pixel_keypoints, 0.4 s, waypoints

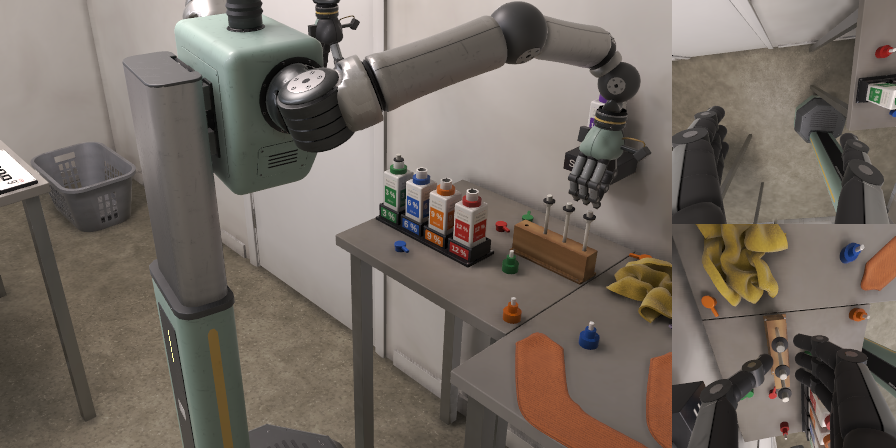R 527 -59 1461, -6 91 42, -77 22 -60, 24, tips 0 -22 145, 23 20 146, 0 20 146, -23 20 146. L -18 -400 1890, 3 88 48, 48 41 -78, 126, tips 0 76 145, 23 -74 147, 0 -74 147, -23 -74 147. Base. Camera 1720, -3 -87 -48

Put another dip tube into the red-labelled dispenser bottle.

R766384507758464504748470509t500505500i500495500m500495500r500496500 L491206500506284500480264500 B500500500
